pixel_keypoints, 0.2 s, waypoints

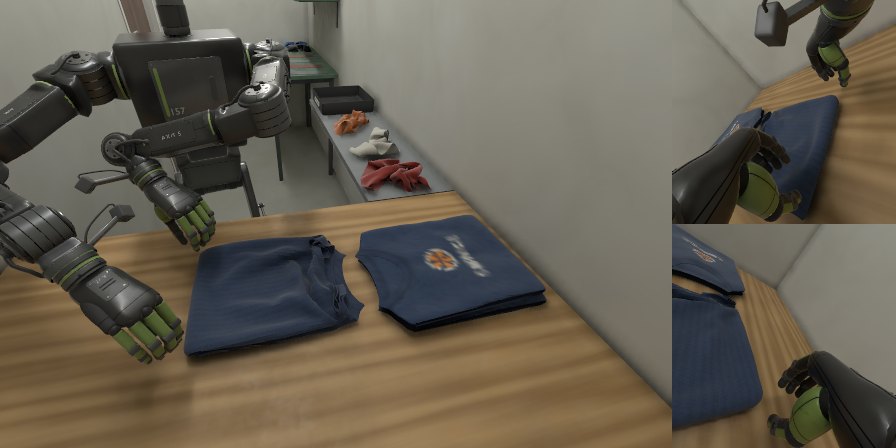R -279 178 514, 17 82 54, 89 11 -45, 36, tips 15 21 124, 21 72 125, 4 72 125, -12 73 122, -28 75 109. L -313 38 689, 17 84 52, -84 -15 52, 36, tips 15 -21 125, 21 -72 126, 4 -72 125, -13 -72 121, -28 -75 109. Base. Camera 547, 2 -78 -62

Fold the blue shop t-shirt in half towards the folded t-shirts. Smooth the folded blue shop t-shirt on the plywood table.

R288584500316657502340673498t500500500i500500500m500500500r500500500l500500500 L330452500347521502363529497t500500500m500500500r500500500l500500500 B493471542
